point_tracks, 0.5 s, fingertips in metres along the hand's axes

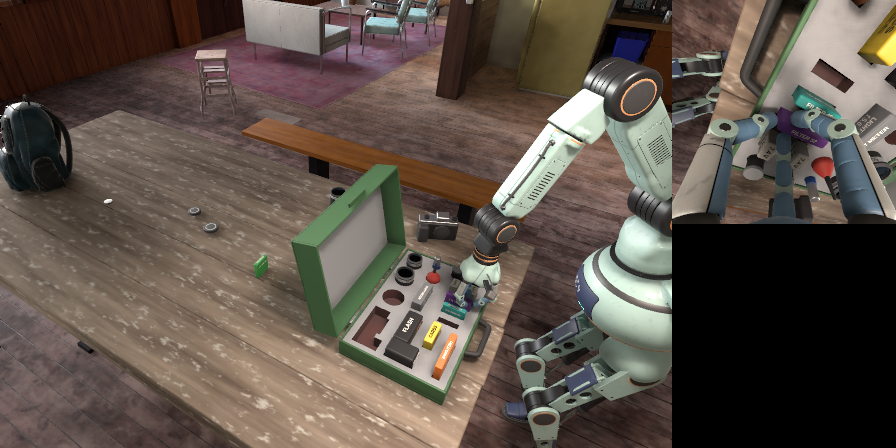R 347 197 1136, -4 78 62, -85 -35 38, 20, tips 0 -17 146, 16 9 147, -16 9 147. Base. Camera 921, 1 -80 -60
0: (480.7, 265.5, 1.061)
1: (476.6, 302.2, 1.128)
2: (461.6, 295.7, 1.144)
3 thumb: (0.000, -0.017, 0.146)
4 index: (0.016, 0.009, 0.147)
5 middle: (-0.016, 0.009, 0.147)
base: (0.000, 0.000, 0.000)

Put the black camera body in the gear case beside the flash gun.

0: (482.4, 256.8, 1.054)
1: (488.6, 298.4, 1.111)
2: (453.3, 284.0, 1.145)
3 thumb: (0.000, -0.045, 0.146)
4 index: (0.039, 0.023, 0.147)
5 middle: (-0.039, 0.022, 0.147)
